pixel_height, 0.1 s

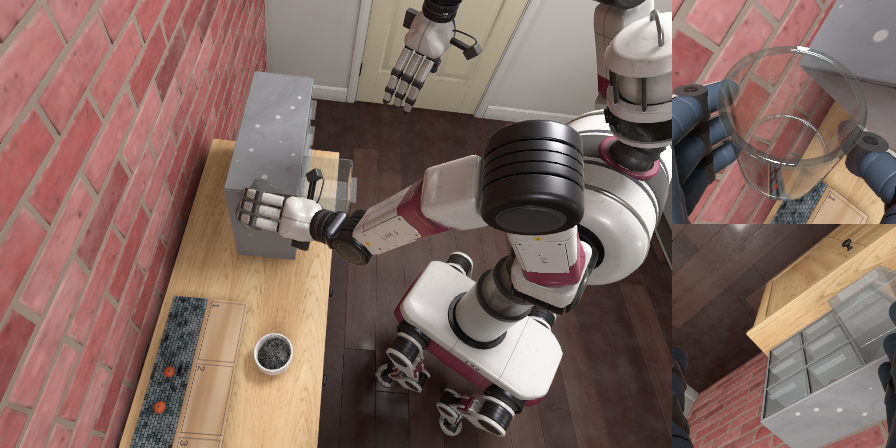R 215 539 701, 0 100 0, -59 0 -81, 126, tips 0 -75 145, 23 74 147, 0 74 147, -23 74 147. L -84 687 481, -78 38 50, 60 68 42, 64, tips 0 43 145, 23 -36 146, 0 -38 147, -23 -38 147. Camera 1040, 8 84 54, 100 -9 0

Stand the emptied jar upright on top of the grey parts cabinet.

R416082501 L260190370514493490485t500464490i500519496m500522496r500522496
